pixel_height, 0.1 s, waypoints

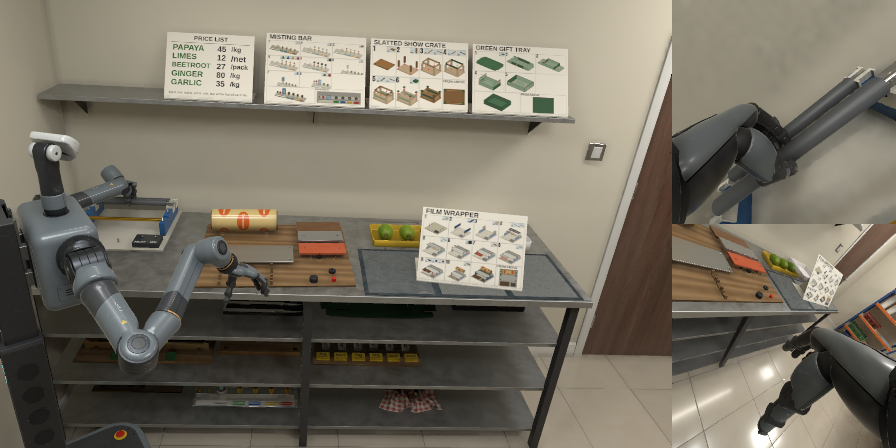R -237 945 1423, 0 100 -1, 81 0 59, 96, tips 17 -13 122, 29 106 123, 6 107 125, -18 107 121. L -892 1028 2274, -1 99 17, 1 17 -99, 22, tips 17 -26 124, 25 -64 124, 6 -64 124, -14 -63 121. Base. Camera 1131, 2 43 90, 100 -6 0

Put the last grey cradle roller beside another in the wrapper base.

R243293187500499500500t500500500r500500500 L130201098500499500485t503468487i499518493m500510496r500506498 B500500500
